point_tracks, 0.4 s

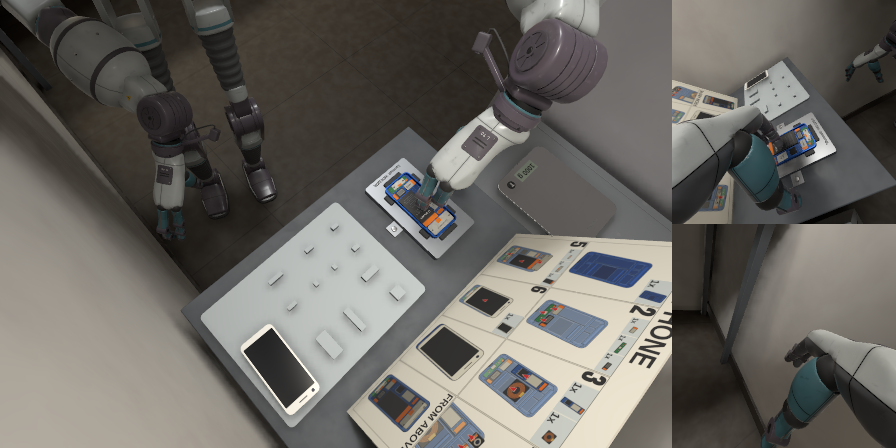R -370 -38 976, -4 38 92, -21 90 -38, 119, tips 21 -14 152, 30 130 154, 6 130 155. L 186 -70 683, 3 28 96, 68 -71 19, 54, tips 21 -7 153, 22 -108 155, 9 -55 92. Base. Camera 1482, 5 -38 -93
0: (170.3, 185.5, 0.865)
1: (196.6, 184.0, 1.003)
2: (176.6, 233.3, 0.950)
3: (0.021, -0.014, 0.152)
4: (0.030, 0.130, 0.154)
5: (0.006, 0.130, 0.155)
10: (460.8, 151.3, 0.568)
11: (454.5, 168.6, 0.690)
12: (428.0, 197.5, 0.676)
13: (0.021, -0.007, 0.153)
14: (0.022, -0.108, 0.155)
15: (0.009, -0.055, 0.092)
base: (0.000, 0.000, 0.000)

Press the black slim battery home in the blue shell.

0: (170.3, 185.6, 0.865)
1: (196.6, 184.0, 1.003)
2: (176.7, 233.4, 0.950)
10: (458.4, 155.4, 0.580)
11: (452.7, 171.7, 0.702)
12: (426.6, 200.2, 0.688)
15: (0.009, -0.055, 0.093)
